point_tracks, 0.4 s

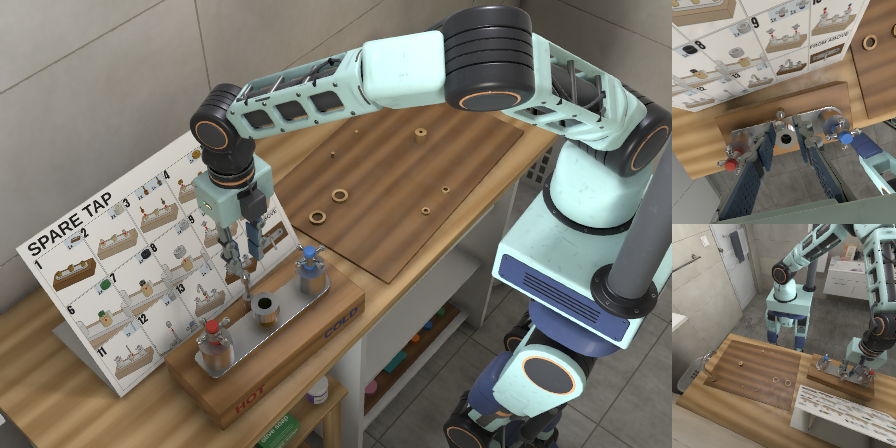R -141 47 1185, 1 65 76, 71 -54 45, 29. Base. Camera 1126, -1 -65 -76
0: (235.8, 201.5, 1.094)
1: (231.5, 262.3, 1.174)
2: (256.1, 244.5, 1.196)
base: (0.000, 0.000, 0.000)

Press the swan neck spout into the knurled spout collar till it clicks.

0: (266.5, 149.2, 1.131)
1: (259.2, 212.5, 1.211)
2: (284.6, 194.3, 1.235)
